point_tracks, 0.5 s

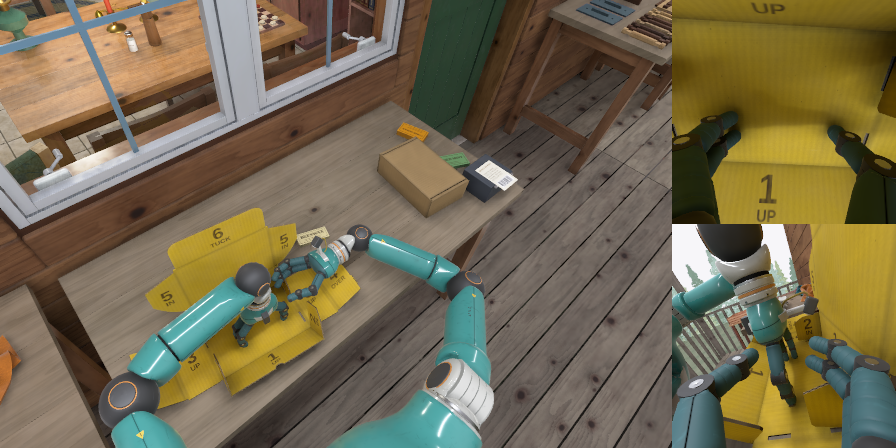R -123 155 1013, -79 50 -35, -58 -46 67, 53, tips 0 -37 145, 12 35 146, -12 31 147. L -183 260 1043, -5 62 78, 83 -41 38, 98, tips 0 58 146, 12 -58 147, -12 -57 147. Base. Camera 1006, 4 -62 -79
0: (323.8, 260.3, 1.054)
1: (292.2, 295.2, 0.988)
2: (277.1, 278.5, 1.037)
3: (0.000, -0.037, 0.145)
4: (0.012, 0.035, 0.146)
5: (-0.012, 0.031, 0.147)
10: (257.5, 304.4, 0.949)
11: (282.8, 315.0, 1.065)
12: (240.7, 338.7, 1.021)
13: (0.000, 0.058, 0.146)
14: (0.012, -0.058, 0.147)
15: (-0.012, -0.057, 0.147)
base: (0.000, 0.000, 0.000)

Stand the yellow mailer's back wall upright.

0: (327.1, 266.8, 1.058)
1: (294.5, 301.4, 0.992)
2: (279.7, 283.1, 1.045)
4: (0.012, 0.036, 0.146)
5: (-0.012, 0.039, 0.147)
10: (257.7, 306.2, 0.960)
11: (281.2, 317.4, 1.075)
12: (240.8, 340.3, 1.030)
13: (0.000, 0.056, 0.147)
15: (-0.012, -0.054, 0.148)
